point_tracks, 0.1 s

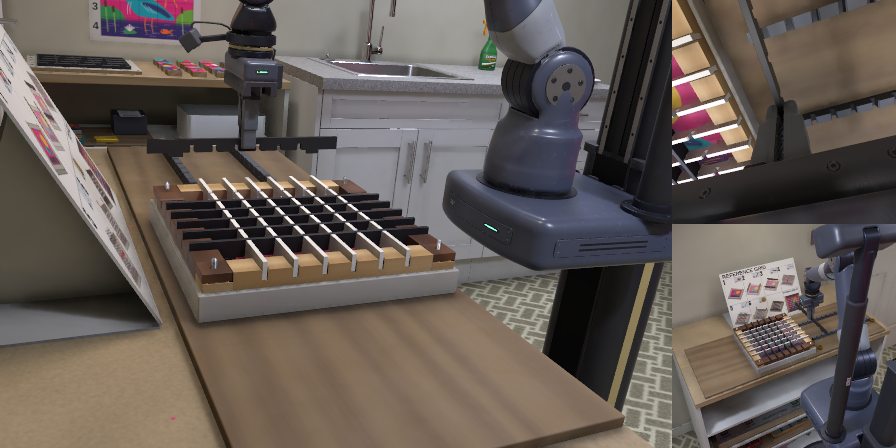R -132 -126 960, -9 93 34, -40 -35 85, 4. Base. Camera 329, 9 -94 -34
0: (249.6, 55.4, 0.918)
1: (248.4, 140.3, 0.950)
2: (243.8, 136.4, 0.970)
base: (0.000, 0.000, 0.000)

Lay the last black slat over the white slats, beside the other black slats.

0: (261.2, 60.2, 0.874)
1: (259.3, 148.7, 0.906)
2: (255.0, 145.2, 0.923)
